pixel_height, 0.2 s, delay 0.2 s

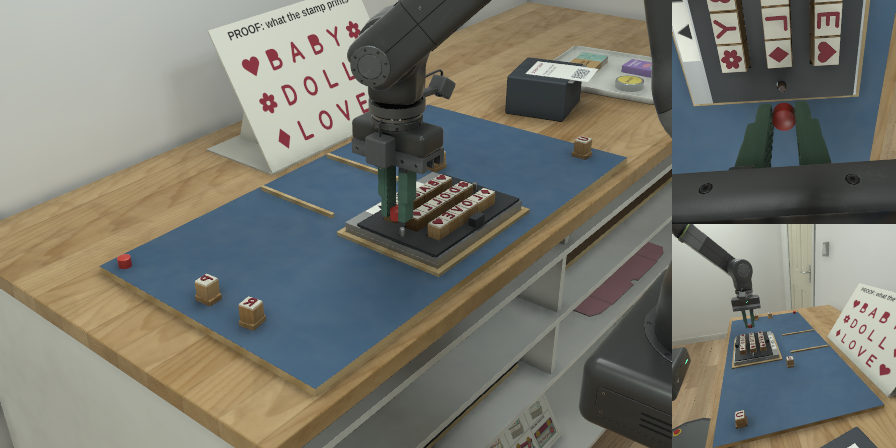R 59 523 979, 0 100 -1, 76 0 -65, 17. Camera 604, -2 48 87, 100 4 0

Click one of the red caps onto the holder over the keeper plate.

R402205079500503500483
